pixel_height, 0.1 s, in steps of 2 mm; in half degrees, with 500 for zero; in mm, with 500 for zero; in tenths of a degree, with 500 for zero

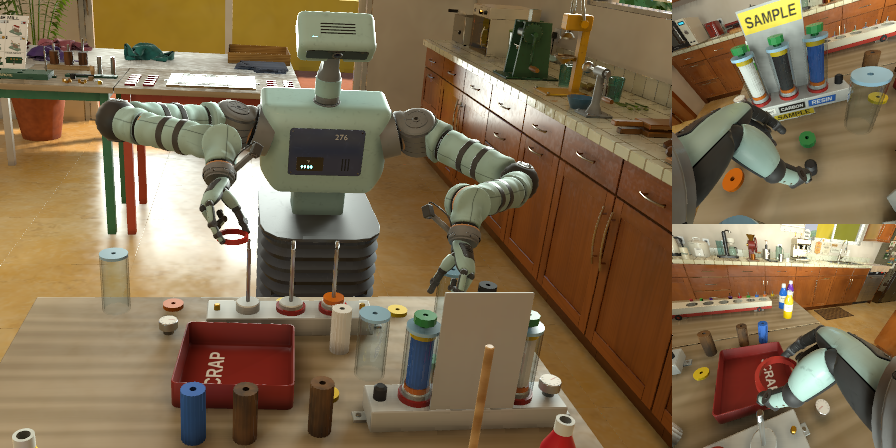R -159 505 1200, 52 76 -38, -58 -1 -81, 35, tips 13 6 105, 13 70 105, 6 38 53. L 243 609 1198, -46 87 -20, -40 -1 92, 38, tips 13 -4 105, 13 -73 105, 5 -36 62. Base. Camera 1518, 2 37 93, 100 -7 0

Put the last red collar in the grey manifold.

R246231504500494500484t501525496i502475495m500500500 L466306447499501500501t500500500i500500500m500500500 B500500500
